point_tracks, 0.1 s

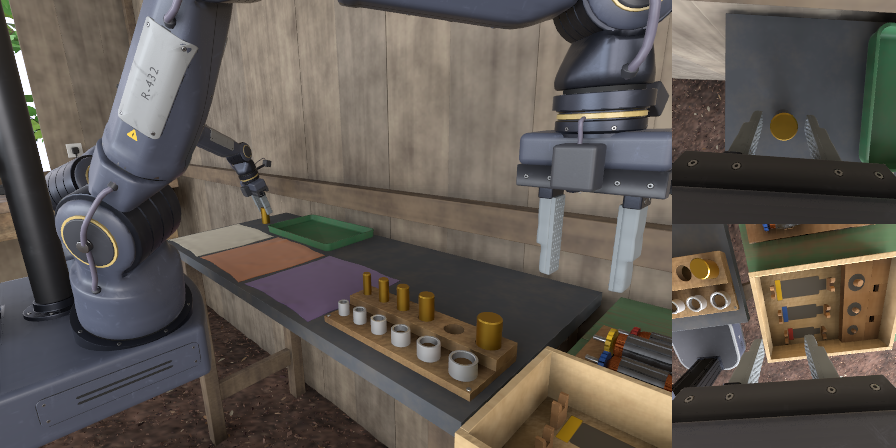R 224 39 357, 6 96 26, 61 17 -77, 47. L -260 -53 1438, 32 84 44, 61 17 -77, 49. Base. Camera 359, -6 -96 -26
0: (597.0, 130.9, 0.326)
1: (544.0, 257.5, 0.383)
2: (625.8, 276.4, 0.331)
10: (250.2, 179.4, 1.385)
11: (268.5, 209.8, 1.411)
12: (259.5, 207.0, 1.465)
base: (0.000, 0.000, 0.000)

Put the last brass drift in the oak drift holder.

0: (596.9, 130.8, 0.326)
1: (543.8, 257.3, 0.383)
2: (625.7, 276.3, 0.331)
10: (250.3, 181.0, 1.386)
11: (268.5, 211.3, 1.413)
12: (259.6, 208.5, 1.467)
